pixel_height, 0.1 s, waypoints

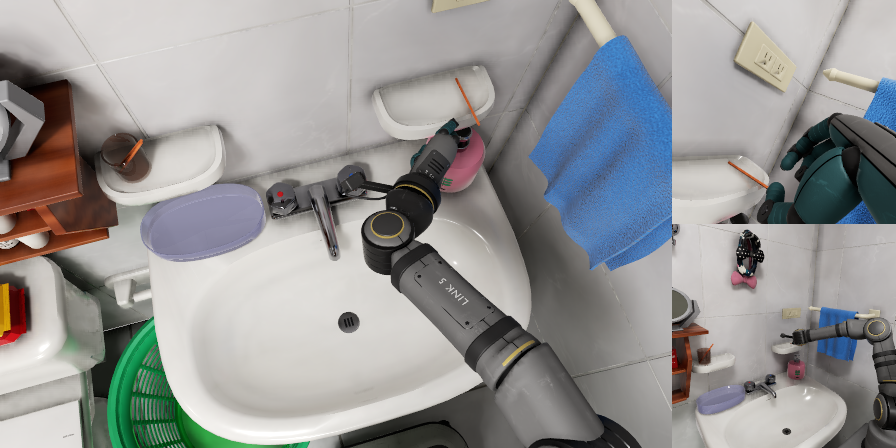R 138 686 405, 11 73 67, 65 -56 51, 7, tips 14 25 91, 15 54 92, 5 37 62. Camera 966, -1 93 37, 100 1 0

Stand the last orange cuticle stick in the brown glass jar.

R475130253492530524501t500500500i501501500m500500500
